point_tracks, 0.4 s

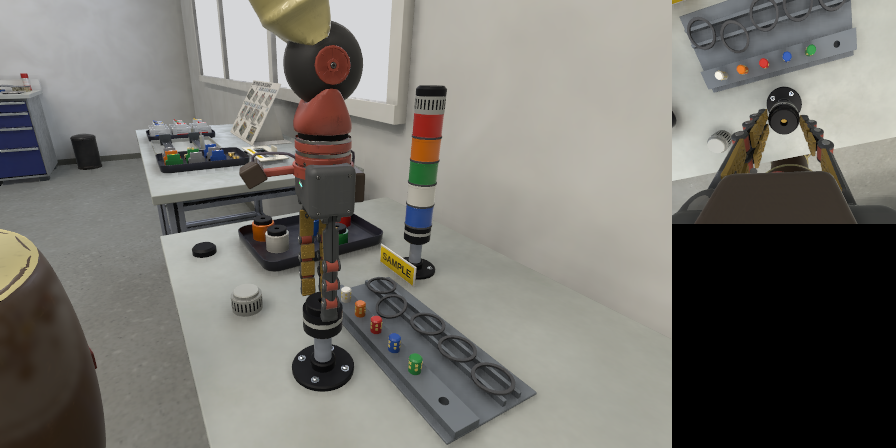R -18 90 503, -2 92 39, 28 38 -88, 52. Camera 405, 1 -92 -39
0: (322.0, 206.0, 0.456)
1: (315.3, 277.5, 0.534)
2: (329.0, 306.7, 0.471)

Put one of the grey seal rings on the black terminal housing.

0: (329.3, 181.0, 0.463)
1: (325.4, 261.5, 0.525)
2: (332.2, 273.5, 0.495)
